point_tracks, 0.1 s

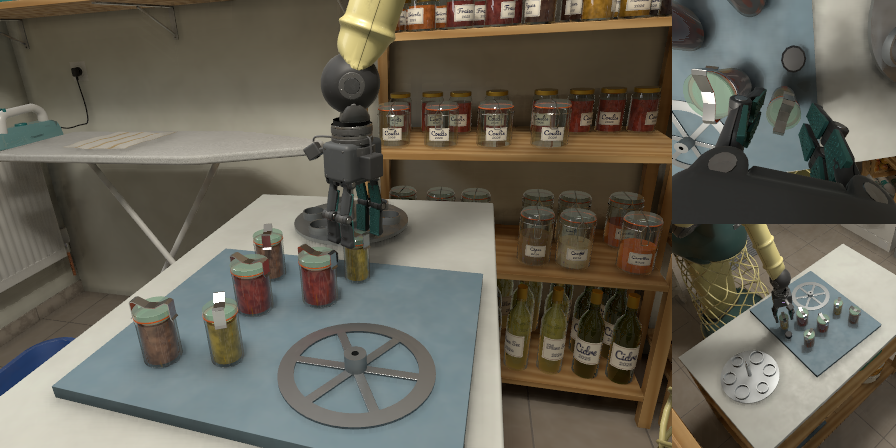R 32 8 786, 5 93 37, 71 -29 64, 56. Base. Camera 410, -6 -93 -37
0: (351.9, 156.1, 0.741)
1: (338.2, 234.7, 0.762)
2: (369.8, 220.9, 0.810)
base: (0.000, 0.000, 0.000)

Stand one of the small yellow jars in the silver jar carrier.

0: (352.3, 172.4, 0.751)
1: (338.7, 249.5, 0.772)
2: (369.8, 235.0, 0.820)
